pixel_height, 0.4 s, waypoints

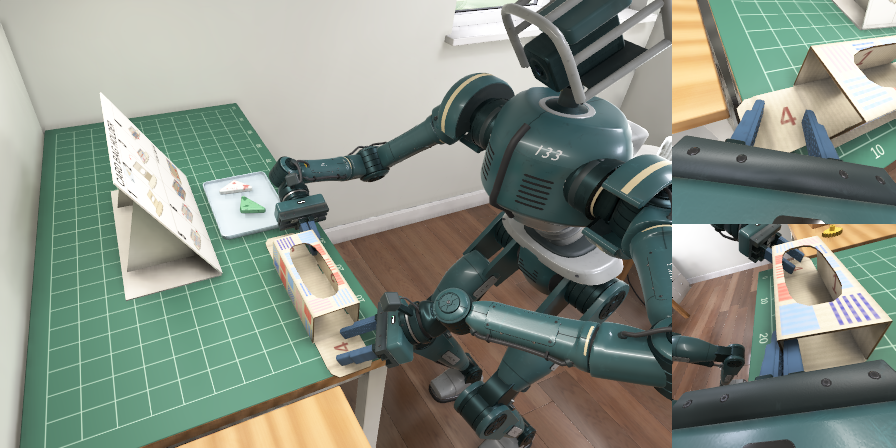R -26 662 784, 38 39 -84, -91 -1 -41, 2. L 36 681 541, -83 55 10, 12 0 99, 49. Base. Camera 698, 2 60 80, 100 -3 0

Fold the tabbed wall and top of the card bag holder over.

R314249033498499499498 L346348008500500497500 B500500500
